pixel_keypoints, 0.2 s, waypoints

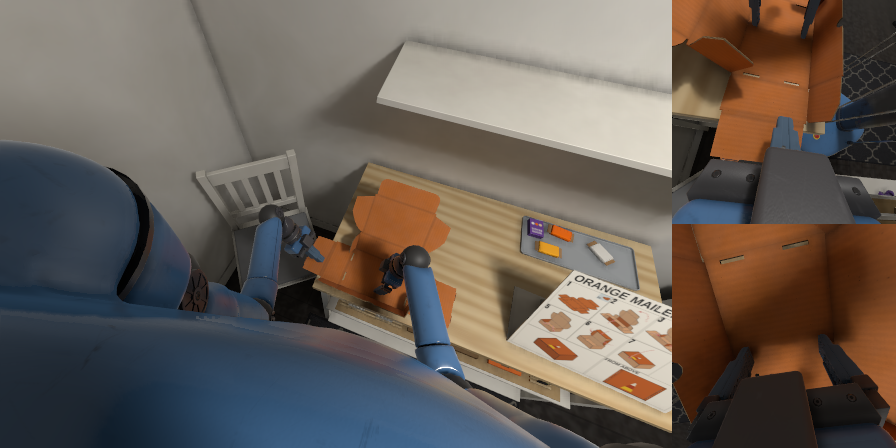R 161 183 911, -22 40 89, 39 -80 45, 93. L -58 117 911, 61 62 50, -39 78 -49, 0. Base. Camera 900, 0 -49 -87

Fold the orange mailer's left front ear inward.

R560567512540605508551557513 L450535486472575477476564486 B500500500
